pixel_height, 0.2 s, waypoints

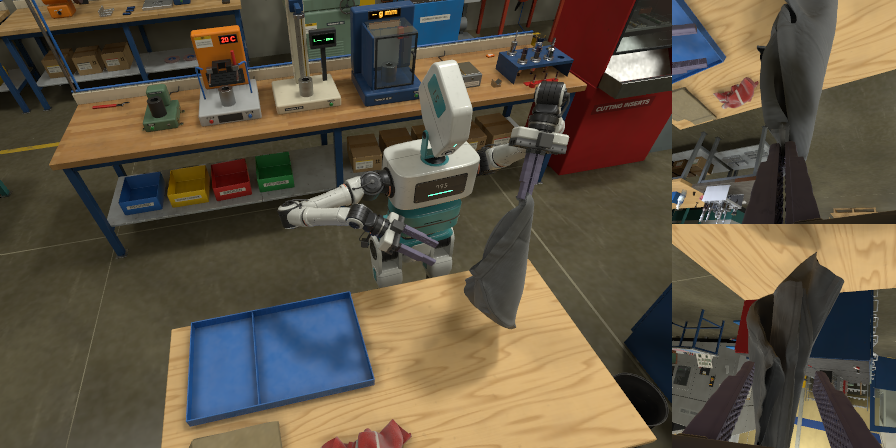R 256 975 843, 88 41 -25, 27 0 96, 65. L 463 726 816, -22 79 -58, 98 18 -12, 4. Base. Camera 1386, -3 70 71, 100 4 0

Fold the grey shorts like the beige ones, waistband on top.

R431251411 L524194661500500500499 B500500500
